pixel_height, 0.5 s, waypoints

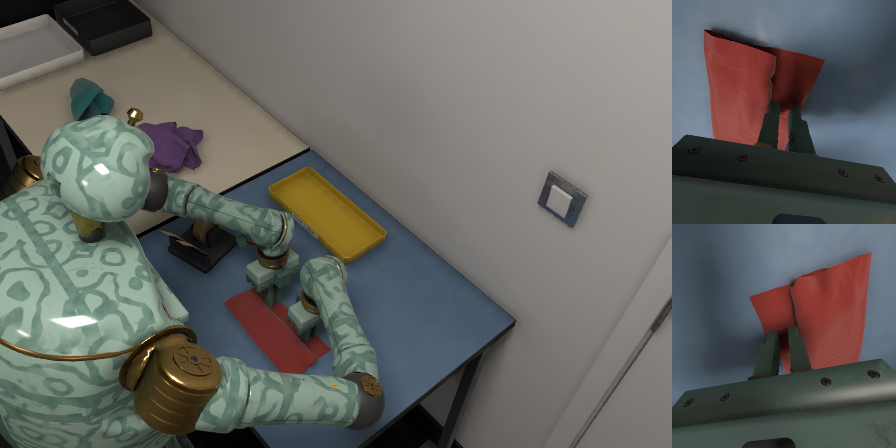R 7 1266 848, -12 99 1, -77 -8 -63, 13. L -74 1265 938, 0 99 -14, 77 9 64, 13. Base. Camera 1282, 4 73 68, 100 -5 0

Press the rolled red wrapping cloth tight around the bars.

R306335011 L272300011 B500500500
